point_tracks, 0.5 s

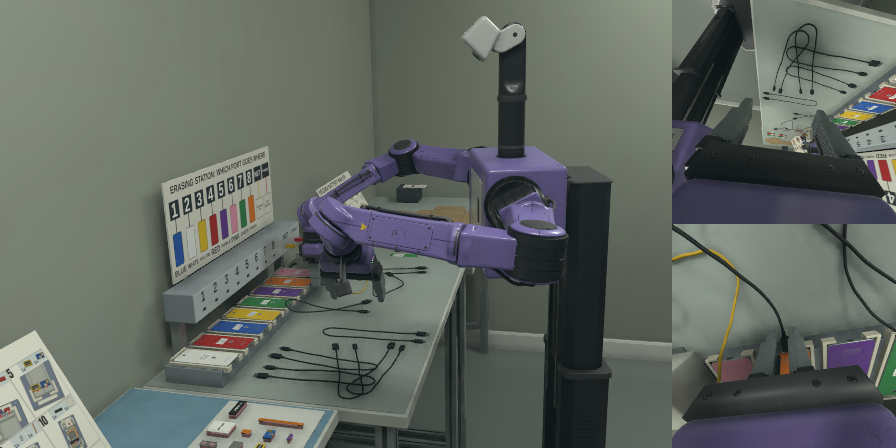R -55 168 1974, 5 97 24, -29 25 -92, 17. L 43 134 1318, 21 65 73, -95 -3 30, 84. Base. Camera 691, -5 -97 -24
0: (314.0, 240.9, 1.945)
1: (318.3, 278.1, 1.991)
2: (314.3, 282.1, 1.957)
10: (344.8, 253.1, 1.231)
11: (331.7, 289.4, 1.334)
12: (382.6, 292.4, 1.303)
base: (0.000, 0.000, 0.000)

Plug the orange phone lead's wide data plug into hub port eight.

0: (332.8, 226.3, 1.952)
1: (339.8, 262.6, 2.007)
2: (328.6, 268.3, 1.959)
